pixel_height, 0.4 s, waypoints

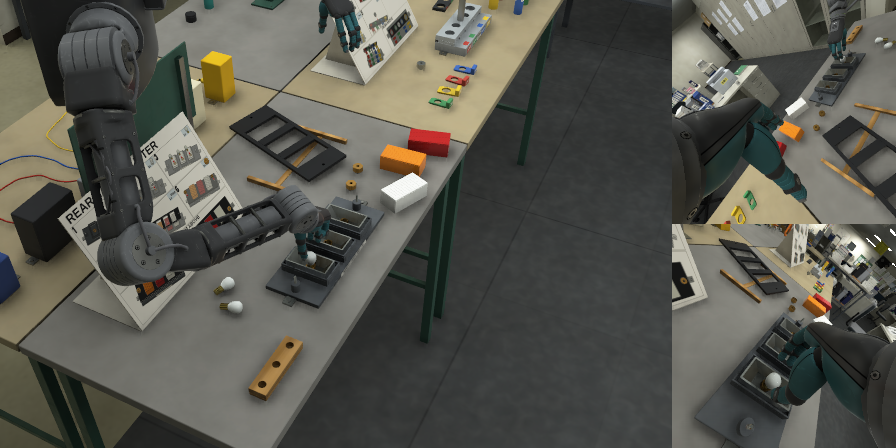R -65 1191 1251, -1 100 0, 37 0 93, 46, tips 13 16 124, 24 77 126, 6 77 126, -10 41 59. L -8 983 1804, 0 100 0, -57 0 82, 96, tips 15 12 123, 21 -106 124, 4 -106 125, -13 -107 122. Base. Camera 1280, 0 67 74, 100 0 0

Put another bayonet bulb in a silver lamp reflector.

R288242100507459530508t502497500i499504500m501504500r500498506 L334037297 B500500500
